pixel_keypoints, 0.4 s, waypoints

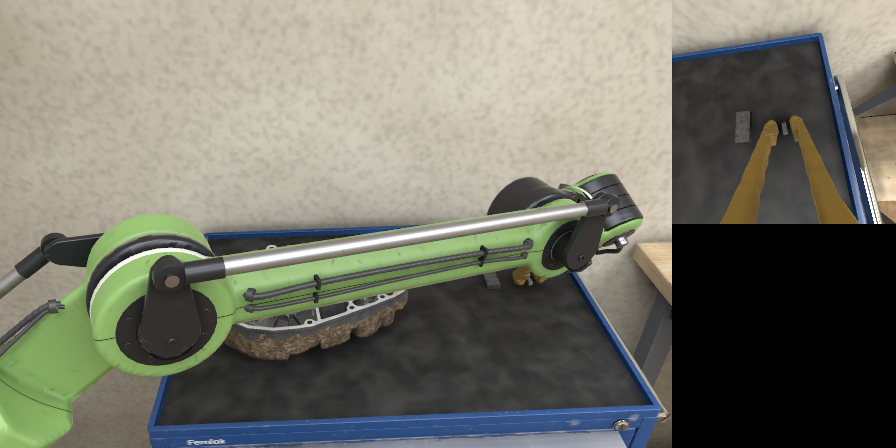R 336 87 964, -4 41 91, 99 -10 9, 19. Camera 630, -2 -84 -55

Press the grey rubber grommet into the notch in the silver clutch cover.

R721533502682575502703571502
